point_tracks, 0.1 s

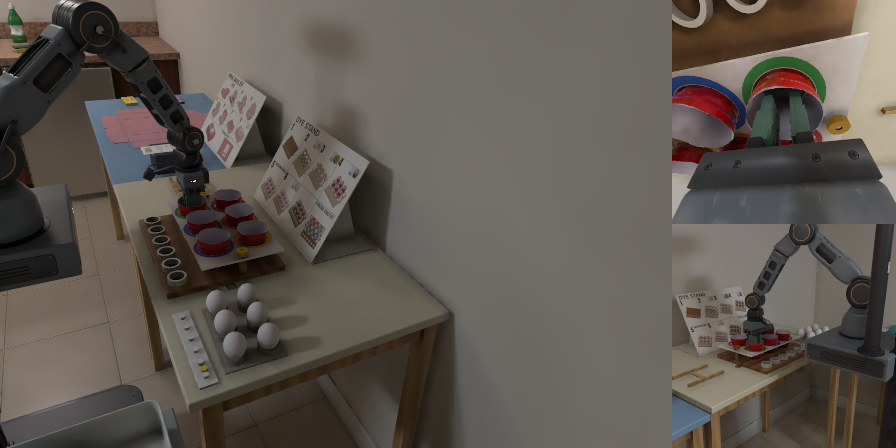R -393 -58 1315, -6 87 50, -48 -46 75, 16. Base. Camera 705, 6 -87 -49
0: (187.2, 161.2, 1.256)
1: (193.2, 204.8, 1.302)
2: (189.8, 199.2, 1.329)
base: (0.000, 0.000, 0.000)

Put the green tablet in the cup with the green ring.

0: (186.2, 151.2, 1.242)
1: (192.1, 195.7, 1.288)
2: (188.7, 190.2, 1.315)
